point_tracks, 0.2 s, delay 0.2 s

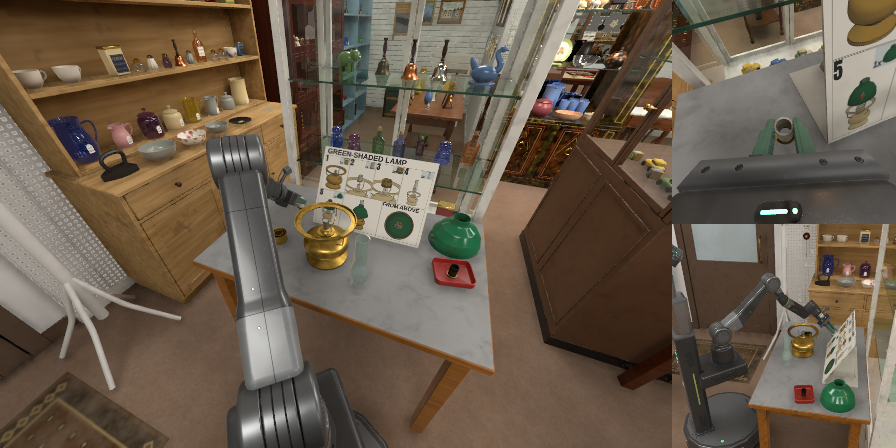R -144 -97 1041, 48 13 87, 78 40 -49, 25. Camera 644, 0 -78 -62
0: (280.0, 192.2, 0.937)
1: (295.8, 197.3, 1.052)
2: (303.6, 201.1, 1.030)

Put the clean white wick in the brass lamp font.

0: (279.7, 189.8, 0.929)
1: (296.5, 195.6, 1.042)
2: (302.6, 198.5, 1.025)
